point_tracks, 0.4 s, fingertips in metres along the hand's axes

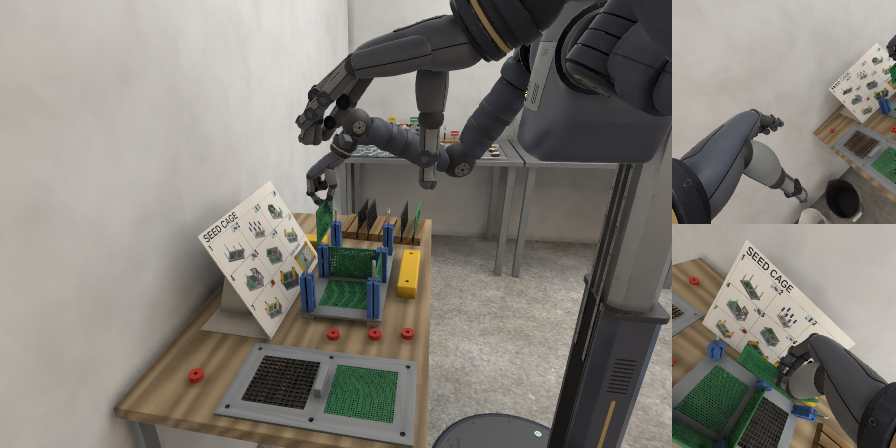R -30 -57 1098, 13 93 34, -98 7 16, 0, tips 16 41 124, 21 55 123, 3 53 120, -10 40 66, -22 39 60. L 36 -69 400, -23 82 52, 84 44 -32, 96, tips 15 12 123, 21 -106 124, 4 -106 125, -13 -107 122, -28 -104 102. Base. Camera 647, -3 -92 -40
0: (317.6, 157.3, 1.057)
1: (327.5, 201.4, 1.096)
2: (320.2, 202.0, 1.099)
3 thumb: (0.016, 0.041, 0.124)
4 index: (0.021, 0.055, 0.123)
5 middle: (0.003, 0.053, 0.120)
6 ring: (-0.010, 0.040, 0.066)
7 little: (-0.022, 0.039, 0.060)
10: (412.3, 17.9, 0.337)
11: (426.3, 175.5, 0.381)
12: (322.2, 129.7, 0.419)
13 thumb: (0.015, 0.012, 0.123)
14 index: (0.021, -0.106, 0.124)
15 middle: (0.004, -0.106, 0.125)
16 ring: (-0.013, -0.107, 0.122)
17 little: (-0.028, -0.104, 0.102)
base: (0.000, 0.000, 0.000)

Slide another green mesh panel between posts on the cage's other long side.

0: (305.2, 177.7, 1.031)
1: (315.9, 222.2, 1.070)
2: (308.4, 222.8, 1.073)
3 thumb: (0.018, 0.057, 0.117)
4 index: (0.021, 0.047, 0.120)
5 middle: (0.004, 0.048, 0.117)
6 ring: (-0.010, 0.040, 0.067)
7 little: (-0.021, 0.039, 0.060)
10: (412.4, 17.3, 0.338)
11: (426.3, 174.8, 0.382)
12: (322.4, 129.2, 0.419)
